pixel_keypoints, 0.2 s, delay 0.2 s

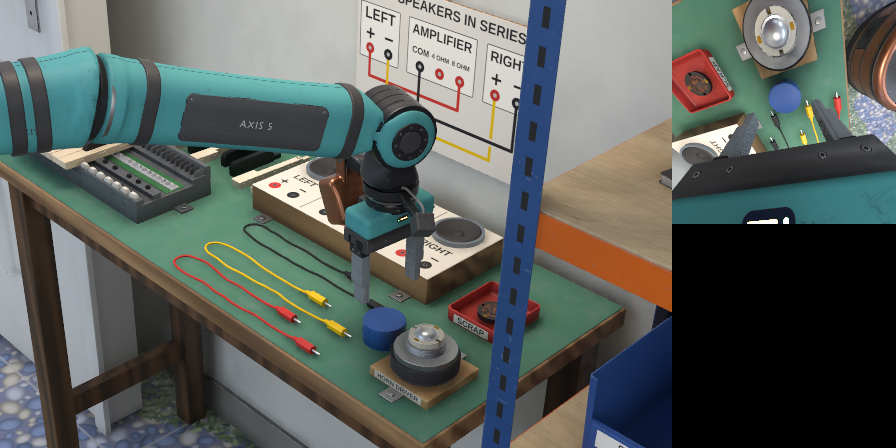R 67 74 1434, -1 85 52, -79 32 -53, 76. Camera 875, 2 -87 -50

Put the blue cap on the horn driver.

R553463504575564503521601501
